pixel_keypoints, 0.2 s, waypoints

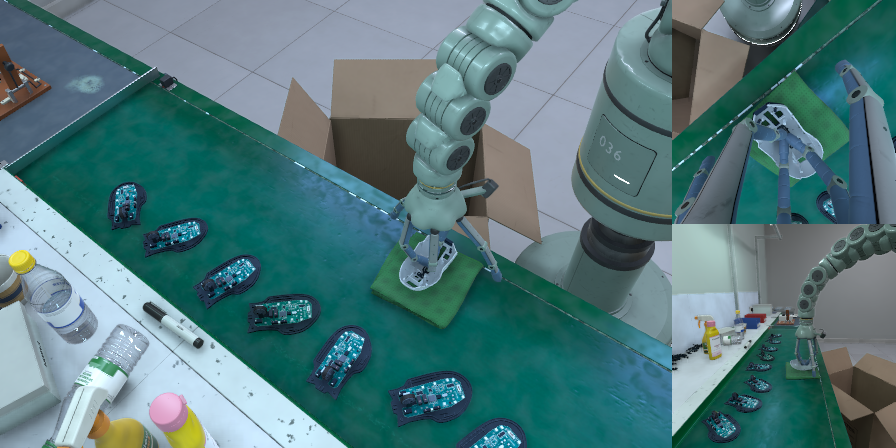R 170 63 1046, 9 62 78, -66 62 -42, 0, tips 0 -3 190, 112 -36 185, 4 6 192, -4 6 192, -112 -36 185. Camera 1657, -8 -62 -78

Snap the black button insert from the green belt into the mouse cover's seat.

R598488500600542503588560497t500489501i523493484m504506499r496506499l478493484
